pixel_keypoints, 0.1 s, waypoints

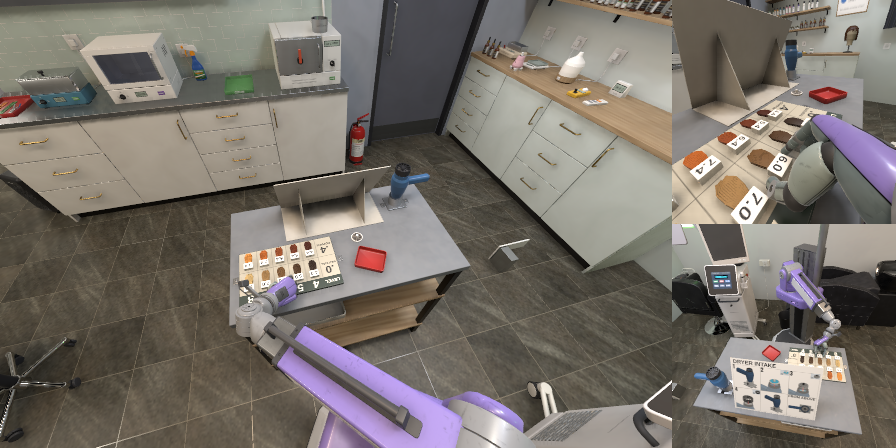R -188 199 869, -27 3 96, 88 -39 27, 16, tips 16 22 121, 15 73 123, 7 33 79, -8 30 74, -17 31 65. Base. Head 20 50. Camera 818, 0 -64 -77

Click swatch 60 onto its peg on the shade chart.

R448592493442585496449580493t499500501i500500500m500501503r499501503l500501505 B501500500 E497500
